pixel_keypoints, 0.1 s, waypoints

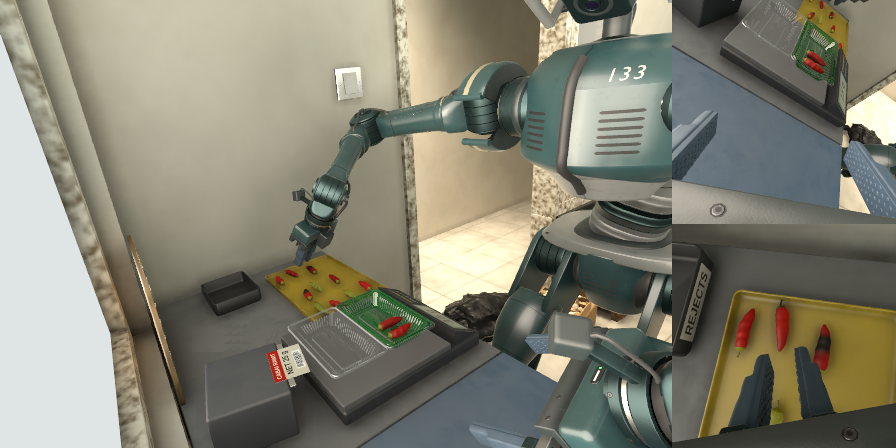R -81 84 943, -33 74 59, 58 -34 74, 20. L 184 167 396, -34 29 89, 68 -58 45, 110. Base. Camera 438, -12 -94 -32

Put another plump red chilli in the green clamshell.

R480497504460554505470545505 L796760500 B500500500
